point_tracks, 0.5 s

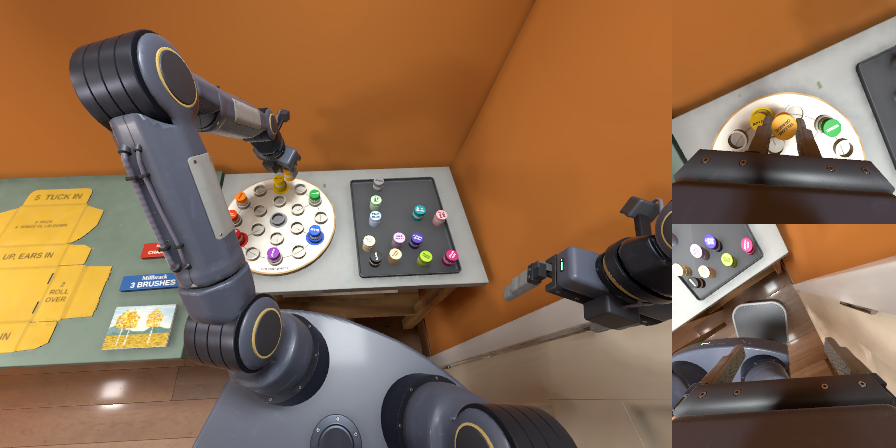R 321 123 413, 0 53 85, 93 32 -20, 110. L -140 -157 825, 14 26 95, 89 38 -24, 31. Base. Head 22 58. Camera 729, 0 -53 -85
0: (624.6, 276.7, 0.311)
1: (506.7, 290.2, 0.426)
2: (602.2, 323.8, 0.400)
10: (272.8, 148.7, 0.710)
11: (294.7, 172.7, 0.819)
12: (280.0, 166.9, 0.831)
base: (0.000, 0.000, 0.000)
head: (0.386, 1.015)

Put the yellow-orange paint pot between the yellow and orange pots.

0: (624.3, 276.6, 0.311)
1: (506.6, 290.2, 0.426)
2: (602.0, 323.7, 0.400)
10: (236.6, 158.5, 0.730)
11: (260.9, 179.8, 0.840)
12: (249.4, 175.5, 0.849)
head: (0.385, 1.014)
